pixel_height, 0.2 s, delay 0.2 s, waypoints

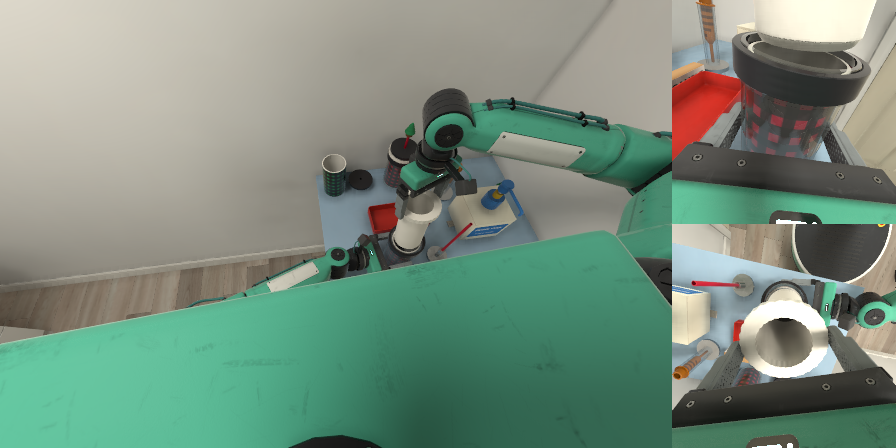R 188 489 310, 6 99 -11, -87 0 -50, 99. L 198 729 293, 95 18 27, 28 0 -96, 89. Base. Camera 800, 0 89 46, 100 0 0

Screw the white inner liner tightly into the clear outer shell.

R418205301500500500490 L400248072500500500490 B500499500
